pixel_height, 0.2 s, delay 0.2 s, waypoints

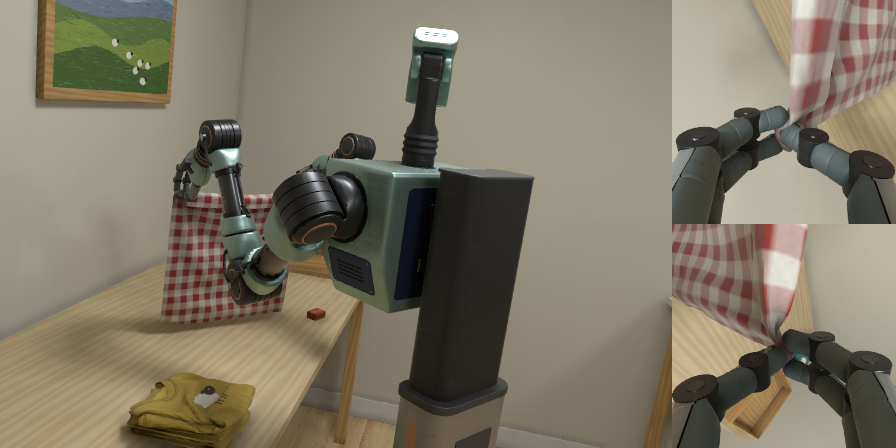R -64 263 1721, -57 62 54, -56 -77 30, 0, tips 0 -6 142, 12 7 145, -12 6 144. L -341 262 1503, -44 66 61, 35 75 -56, 0, tips 0 6 143, 12 -6 144, -12 -7 144. Base. Camera 646, 2 19 98, 99 -12 0

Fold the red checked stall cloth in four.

R305186400507493503500t500518489i500485493m500485493 L185186398505502504501t500482489i500513494m500514494 B500500500
